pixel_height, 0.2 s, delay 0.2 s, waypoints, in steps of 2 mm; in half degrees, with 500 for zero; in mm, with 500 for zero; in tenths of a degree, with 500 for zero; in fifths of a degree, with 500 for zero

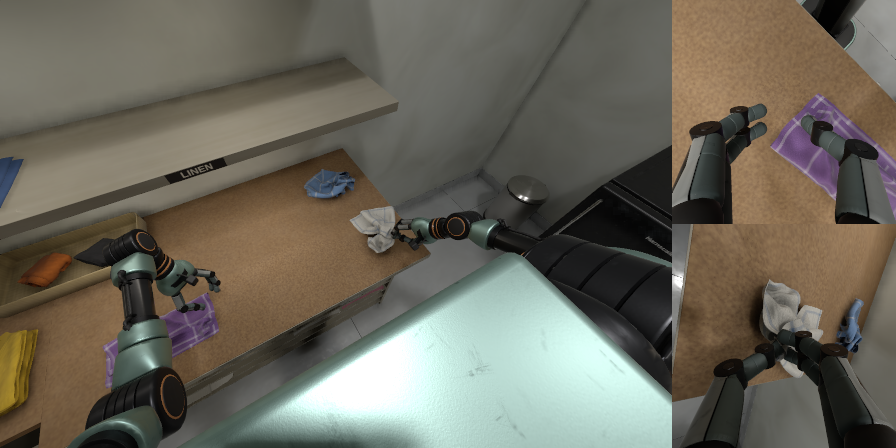R 202 706 448, -51 77 37, -60 -63 49, 0, tips 0 -7 145, 12 1 145, -12 4 146. L -361 697 237, 33 93 -12, -36 1 -93, 38, tips 0 28 145, 12 -27 146, -12 -27 147. Base. Head -28 55. Camera 1586, 0 82 57, 100 0 0

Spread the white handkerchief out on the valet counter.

R397233440501495501500t500525485i500484491m500482490 L205296444505517504501t500500500i500500500m500500500 B500500500 E501500
